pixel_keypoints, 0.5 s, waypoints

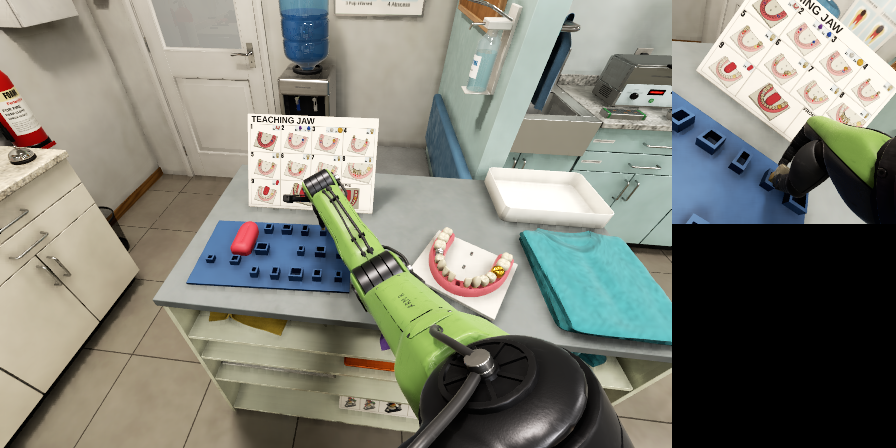R -38 -11 912, 3 74 67, 6 -67 74, 4, tips 15 33 124, 16 59 126, 7 44 71, -10 40 62. Base. Head -42 42. Camera 663, 0 -74 -67

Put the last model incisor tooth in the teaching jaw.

R483426470486481475486476468t500505499i501495499m500500499r500501499 B500500500 E501500
